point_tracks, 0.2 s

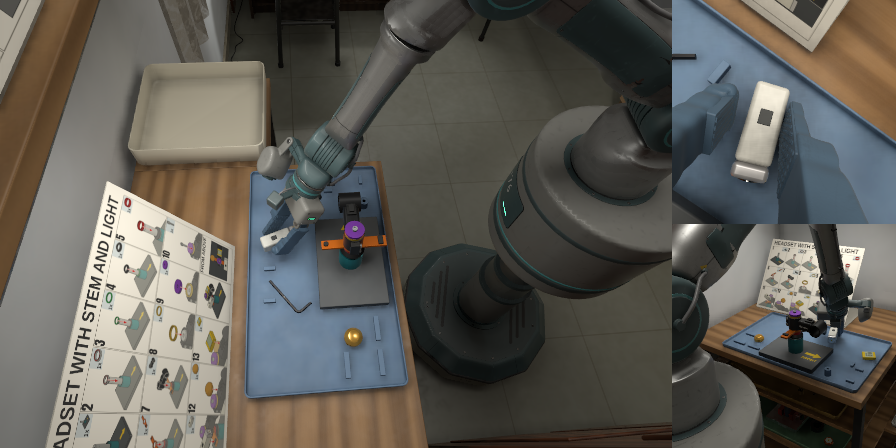R -136 17 860, -52 60 61, -42 -80 42, 38. Camera 801, 3 -48 -88
0: (297.3, 194.8, 0.787)
1: (275.9, 241.9, 0.847)
2: (266.4, 220.0, 0.872)

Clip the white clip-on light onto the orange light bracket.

0: (297.4, 196.7, 0.791)
1: (276.0, 243.4, 0.852)
2: (266.5, 221.6, 0.876)
